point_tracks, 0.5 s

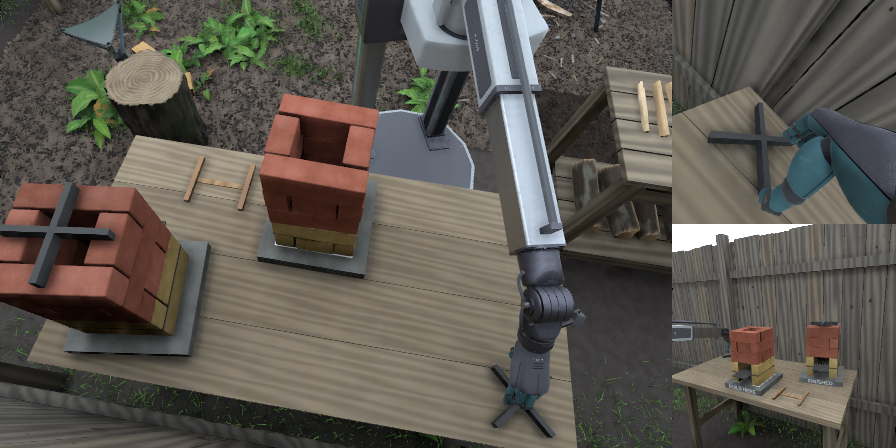R 398 336 873, -5 43 90, 1 90 -43, 79, tips 15 1 122, 21 94 122, 4 94 123, -13 95 119, -28 94 102. Base. Camera 990, 4 -44 -90
0: (545.8, 371.1, 0.765)
1: (512.5, 353.1, 0.894)
2: (522.1, 401.3, 0.851)
3: (0.015, 0.001, 0.122)
4: (0.021, 0.094, 0.122)
5: (0.004, 0.094, 0.123)
6: (-0.013, 0.095, 0.119)
7: (-0.028, 0.094, 0.102)
base: (0.000, 0.000, 0.000)

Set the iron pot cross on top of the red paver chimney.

0: (545.9, 371.3, 0.765)
1: (512.5, 353.4, 0.894)
2: (522.0, 401.2, 0.852)
5: (0.004, 0.095, 0.123)
6: (-0.012, 0.095, 0.119)
7: (-0.028, 0.094, 0.103)
base: (0.061, 0.024, 0.000)
